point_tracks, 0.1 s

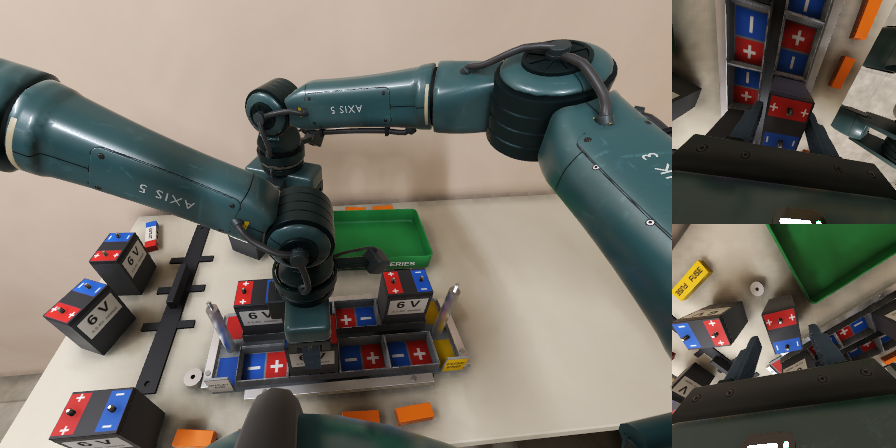R -81 2 538, 0 75 66, 95 21 -24, 67. L -34 158 421, 0 75 67, 8 66 -74, 57. Base. Head -10 42. Camera 485, 0 -74 -67
0: (282.2, 164.8, 0.459)
1: (268.1, 219.0, 0.548)
2: (312.6, 229.1, 0.527)
10: (305.8, 283.7, 0.341)
11: (311.7, 364.0, 0.392)
12: (310.4, 311.9, 0.450)
base: (0.000, 0.000, 0.000)
head: (-0.175, 0.733)

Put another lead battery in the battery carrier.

0: (284.7, 180.0, 0.476)
1: (270.2, 229.5, 0.566)
2: (313.2, 240.2, 0.545)
10: (305.2, 278.3, 0.335)
11: (311.3, 360.8, 0.386)
12: (310.1, 308.4, 0.443)
